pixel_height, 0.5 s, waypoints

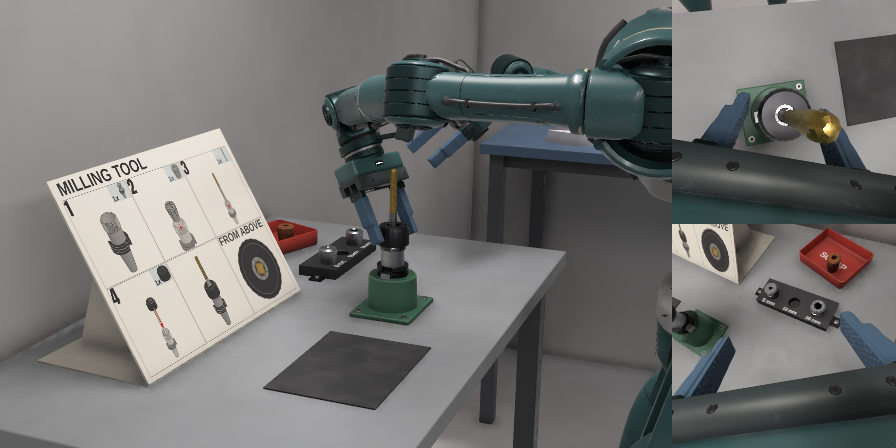R 158 399 1860, -74 64 -18, -24 0 97, 110. L 89 470 1598, 35 87 -36, -71 -1 -71, 68. Base. Camera 599, 0 28 96, 100 0 0

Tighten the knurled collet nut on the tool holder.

R424151200 L392231128500395501500
